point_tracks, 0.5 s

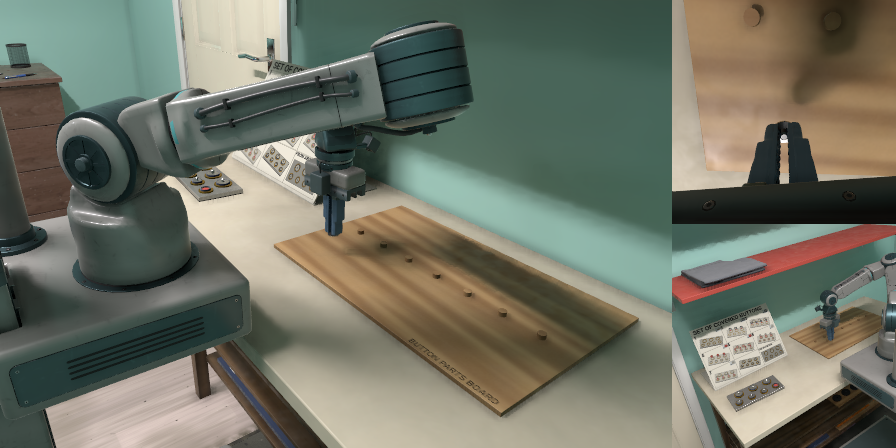R -4 5 985, -1 91 42, 70 31 -65, 7. Base. Camera 484, 2 -90 -43
0: (333.5, 164.1, 0.934)
1: (327.8, 223.4, 0.994)
2: (337.8, 227.9, 0.976)
base: (0.000, 0.000, 0.000)

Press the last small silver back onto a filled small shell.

0: (283.6, 148.4, 1.014)
1: (281.8, 204.7, 1.070)
2: (289.2, 207.2, 1.060)
